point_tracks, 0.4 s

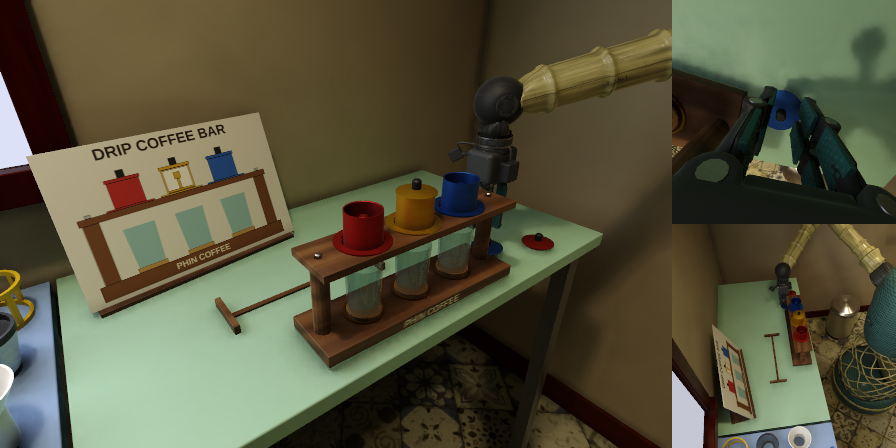R 299 -10 815, 4 89 45, 82 -29 49, 28. Camera 433, -3 -89 -45
0: (490.2, 161.0, 0.761)
1: (474.8, 221.4, 0.803)
2: (489.9, 214.7, 0.826)

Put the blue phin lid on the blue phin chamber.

0: (488.2, 176.8, 0.775)
1: (473.0, 235.2, 0.818)
2: (487.9, 228.3, 0.841)
